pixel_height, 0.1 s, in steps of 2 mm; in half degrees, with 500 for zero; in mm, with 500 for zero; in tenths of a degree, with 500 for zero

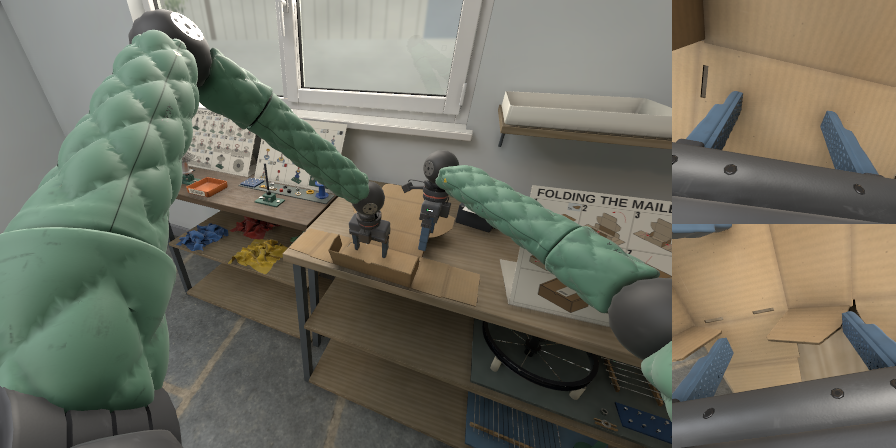R 265 486 717, -4 100 -9, 44 10 89, 110. L 107 548 740, 12 97 23, 89 0 -45, 79. Base. Camera 1325, 0 52 85, 100 0 0

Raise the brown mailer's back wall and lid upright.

R424237425498500501500 L370251383500499500500 B500500500
